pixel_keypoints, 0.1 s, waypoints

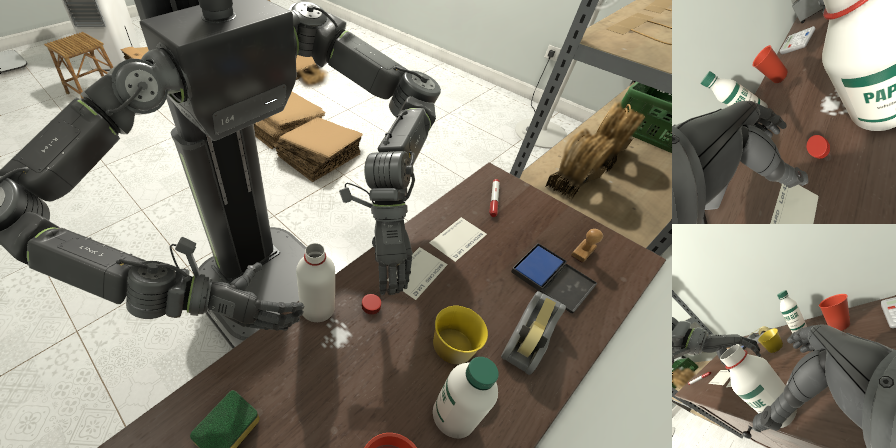R -99 108 700, 68 -20 71, 68 54 -50, 81, tips 13 -19 99, 18 97 99, 3 98 101, -10 98 97, -24 96 80. L 89 96 789, -1 68 73, -10 -73 68, 65, tips 12 0 105, 17 -78 106, 3 -78 105, -10 -79 102, -23 -80 90. Camera 1536, 1 -68 -73

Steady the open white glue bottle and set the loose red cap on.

R396625526437565522472617524t500503501i500498501m500498501r500498501l500498501 L546525519536560513542609520t500498500i500501500m500501500r500501500l500501500
